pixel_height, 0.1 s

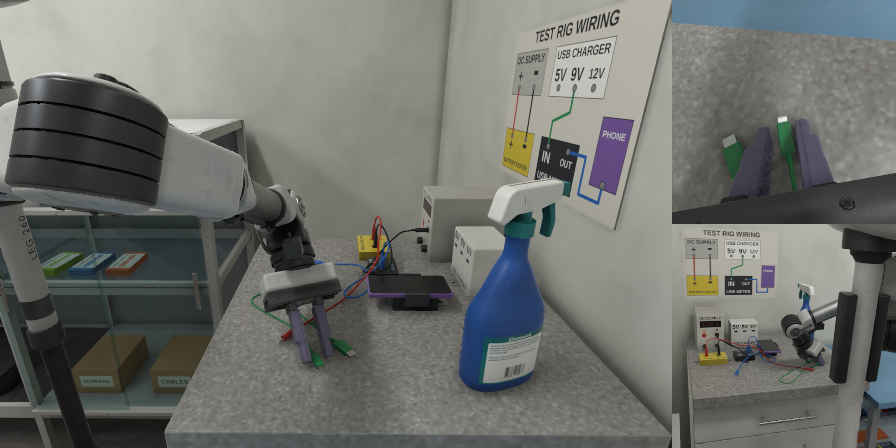R -30 358 461, 27 73 -63, -92 0 -39, 21. Base. Camera 373, 0 34 94, 100 0 0

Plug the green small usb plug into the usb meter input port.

R315351014501500500479 B500500500
